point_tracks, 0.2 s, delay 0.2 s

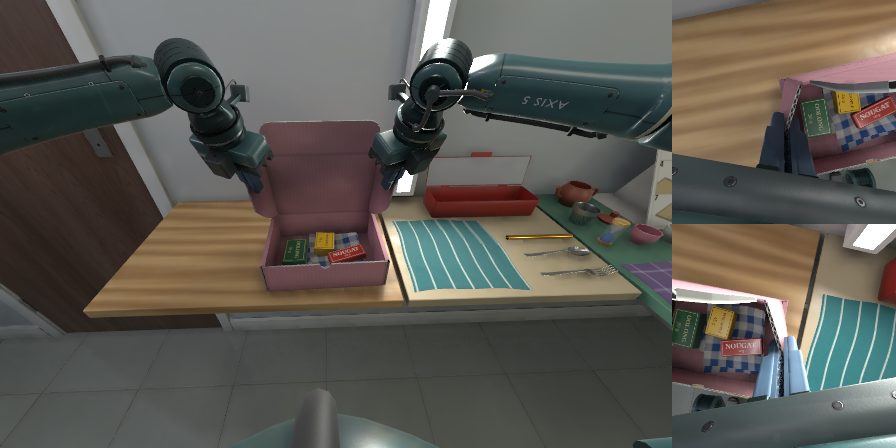R 105 -82 478, -10 46 88, 89 -35 29, 3. L -157 -75 467, 6 46 89, 93 30 -22, 3. Base. Camera 421, 0 -79 -61
0: (411.7, 133.2, 0.372)
1: (383.6, 182.9, 0.475)
2: (393.1, 179.4, 0.481)
10: (224.5, 135.6, 0.361)
11: (258.5, 185.8, 0.465)
12: (248.4, 182.6, 0.470)
base: (0.000, 0.000, 0.000)

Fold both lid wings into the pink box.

0: (391.4, 150.1, 0.359)
1: (370.8, 189.6, 0.470)
2: (383.5, 189.7, 0.471)
10: (246.0, 152.5, 0.349)
11: (271.8, 192.1, 0.462)
12: (258.7, 193.0, 0.460)
